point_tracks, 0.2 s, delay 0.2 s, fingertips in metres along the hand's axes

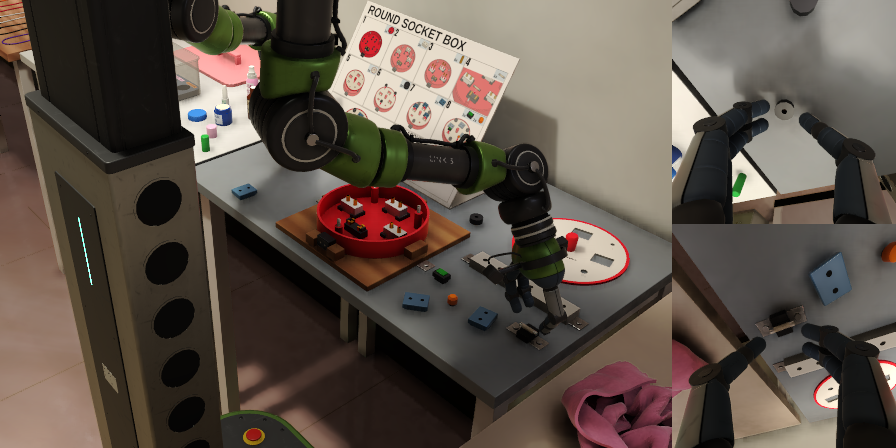R 303 136 1239, 10 76 64, -42 -56 72, 39, tips 0 -29 145, 12 27 147, -12 28 146. L -108 -169 1712, -2 80 60, 17 59 -79, 33, tips 0 26 146, 12 -24 147, -12 -24 147. Base. Camera 836, 1 -84 -55
0: (537.5, 254.7, 1.162)
1: (544.5, 324.7, 1.218)
2: (521.4, 300.1, 1.260)
3 thumb: (0.000, -0.029, 0.145)
4 index: (0.012, 0.027, 0.147)
5 middle: (-0.012, 0.028, 0.146)
10: (282.8, 92.1, 1.640)
11: (285.3, 149.5, 1.692)
12: (282.2, 136.6, 1.733)
13 thumb: (0.000, 0.026, 0.146)
14 index: (0.012, -0.024, 0.147)
15 middle: (-0.012, -0.024, 0.147)
base: (0.000, 0.000, 0.000)

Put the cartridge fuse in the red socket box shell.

0: (535.7, 264.8, 1.171)
1: (542.7, 333.8, 1.227)
2: (520.2, 309.1, 1.270)
3 thumb: (0.000, -0.029, 0.146)
4 index: (0.012, 0.028, 0.147)
10: (282.8, 92.1, 1.641)
11: (285.4, 149.5, 1.692)
12: (282.3, 136.6, 1.733)
13 thumb: (0.000, 0.026, 0.145)
